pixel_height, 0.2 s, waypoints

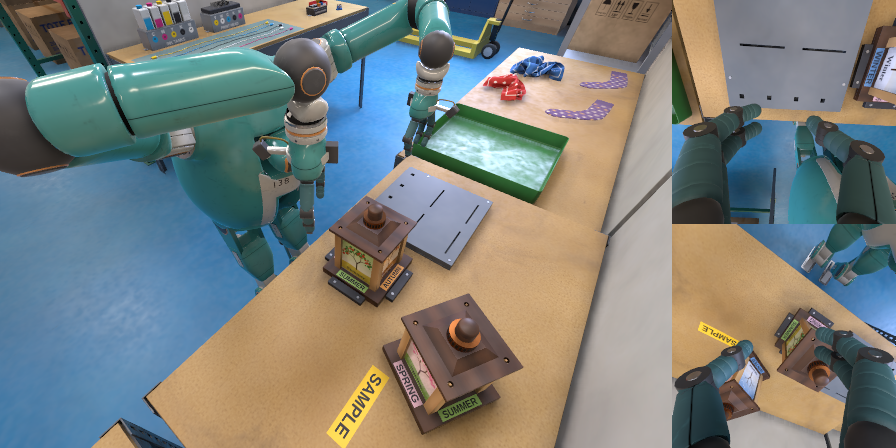R -40 392 408, 0 100 1, 4 -1 100, 69, tips 0 -44 145, 12 43 147, -12 42 146. L 214 471 731, -1 100 -1, -61 -1 -79, 49, tips 0 34 145, 12 -33 146, -12 -33 147. Base. Camera 647, 1 73 68, 100 -1 0

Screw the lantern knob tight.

done
